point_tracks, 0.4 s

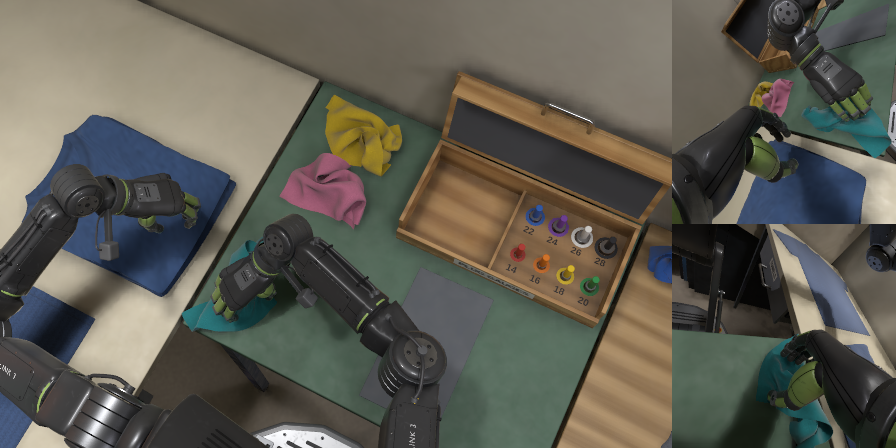R -158 149 1545, 3 35 94, -88 45 -14, 57, tips 15 11 124, 21 83 125, 4 83 125, -12 84 122, -27 86 109. L -287 -2 1473, 3 35 94, -95 31 -8, 35, tips 15 -22 125, 24 -71 125, 7 -72 125, -10 -40 66, -22 -39 60. Base. Camera 2371, -4 -35 -94
0: (240.7, 285.8, 1.432)
1: (268.3, 294.2, 1.550)
2: (230.8, 313.7, 1.539)
3: (0.015, 0.011, 0.124)
4: (0.021, 0.083, 0.125)
5: (0.004, 0.083, 0.125)
6: (-0.012, 0.084, 0.122)
7: (-0.027, 0.086, 0.109)
10: (155.9, 196.1, 1.360)
11: (156.6, 226.9, 1.471)
12: (186.9, 217.2, 1.475)
13: (0.015, -0.022, 0.125)
14: (0.024, -0.071, 0.125)
15: (0.007, -0.072, 0.125)
16: (-0.010, -0.040, 0.066)
17: (-0.022, -0.039, 0.060)
base: (0.000, 0.000, 0.000)

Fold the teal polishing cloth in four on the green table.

0: (240.7, 286.6, 1.436)
1: (268.6, 294.6, 1.554)
2: (230.8, 314.3, 1.543)
3: (0.015, 0.010, 0.124)
4: (0.021, 0.082, 0.126)
14: (0.024, -0.072, 0.125)
17: (-0.021, -0.039, 0.060)
